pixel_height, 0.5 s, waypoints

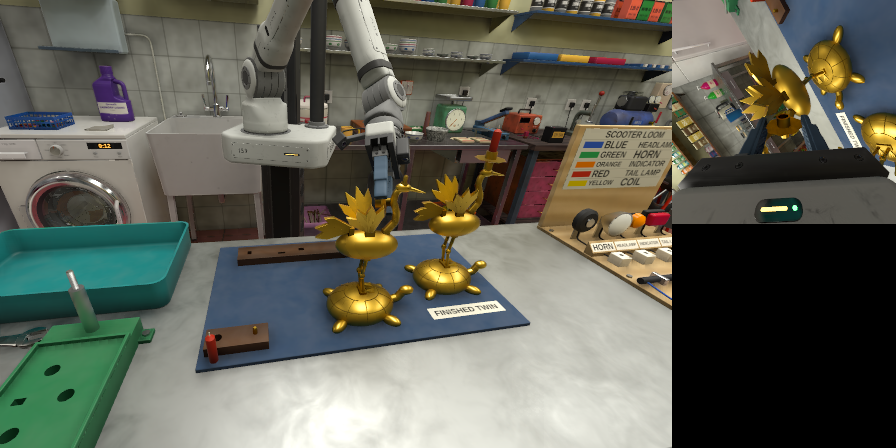R 90 199 487, -3 63 -78, 32 74 59, 47. Camera 408, 2 45 89, 100 -5 0

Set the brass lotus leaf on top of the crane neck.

R390173246490481526490
